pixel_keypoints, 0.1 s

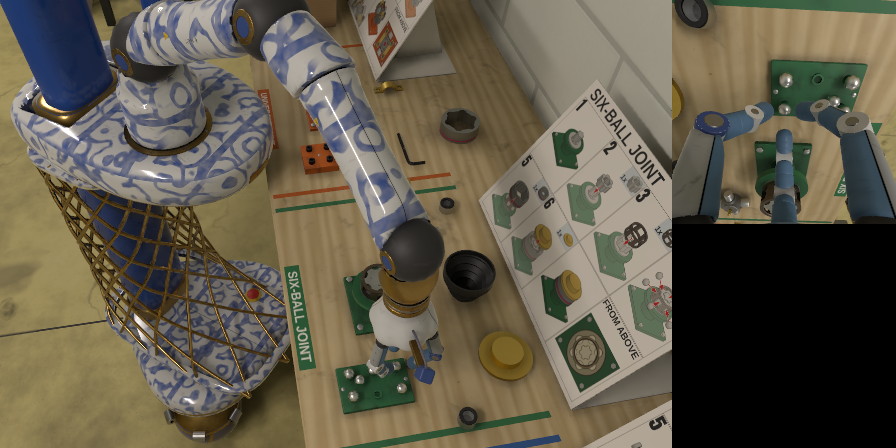R 92 195 893, 2 66 75, -95 -22 21, 25, tips 0 -21 147, 18 10 147, -18 11 147. Base. Camera 867, 0 -64 -77

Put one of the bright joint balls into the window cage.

R568634502575706503548692503t500500500i500500500m500500500 B500500500
